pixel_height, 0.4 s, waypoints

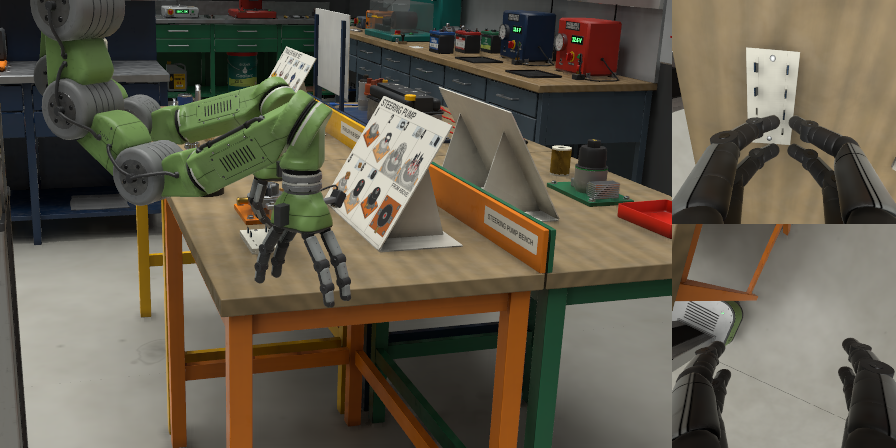R -41 484 1333, 1 100 0, 74 -1 -67, 126, tips 18 -74 147, 18 74 147, -18 74 147, -18 -74 147. L -116 529 1840, -1 100 1, 94 0 34, 9, tips 18 12 147, 18 -13 147, -18 -13 146, -18 12 147. Base. Camera 589, 1 28 96, 100 -2 0

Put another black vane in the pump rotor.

R301282106500500500500 L273234028499506499501t500501500i500500500m500501500r500500500 B500500500
